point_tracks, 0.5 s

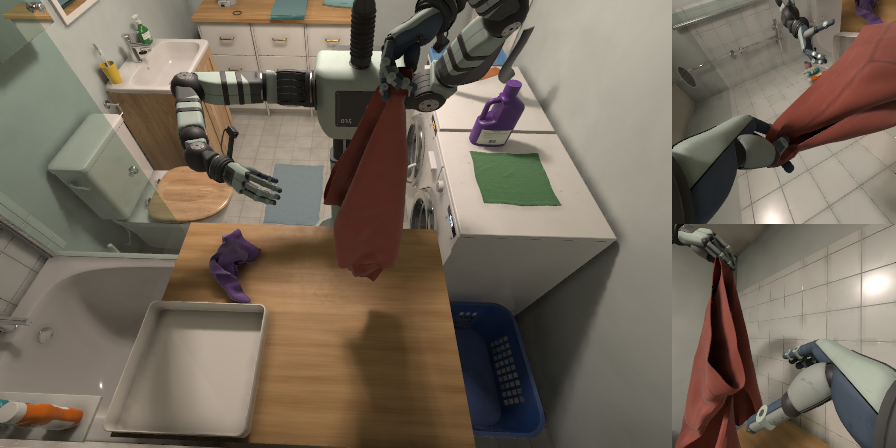R -138 -86 714, 91 27 33, 22 37 -90, 81, tips 13 -11 103, 17 86 105, 3 89 105, -11 90 102. L 108 -208 490, 6 99 -9, 100 -5 4, 0, tips 20 -59 93, 16 -70 108, 5 -28 99, -10 -56 103. Base. Camera 1821, 0 -58 -81
0: (220.2, 167.7, 0.675)
1: (273.5, 179.4, 0.760)
2: (275.4, 191.2, 0.669)
3: (0.013, -0.011, 0.103)
4: (0.017, 0.086, 0.105)
5: (0.003, 0.089, 0.105)
6: (-0.011, 0.090, 0.102)
10: (398.4, 17.6, 0.501)
11: (410.4, 89.3, 0.490)
12: (397.7, 89.7, 0.489)
13: (0.020, -0.059, 0.093)
14: (0.016, -0.070, 0.108)
15: (0.005, -0.028, 0.099)
16: (-0.010, -0.056, 0.103)
base: (0.000, 0.000, 0.000)

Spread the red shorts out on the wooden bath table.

0: (220.2, 167.6, 0.675)
1: (273.5, 179.3, 0.759)
2: (275.4, 191.1, 0.669)
4: (0.017, 0.088, 0.105)
5: (0.003, 0.090, 0.105)
6: (-0.011, 0.089, 0.102)
10: (398.4, 17.1, 0.501)
11: (410.4, 88.8, 0.490)
12: (397.7, 89.2, 0.489)
13: (0.018, -0.072, 0.082)
14: (0.016, -0.055, 0.107)
15: (0.005, -0.026, 0.098)
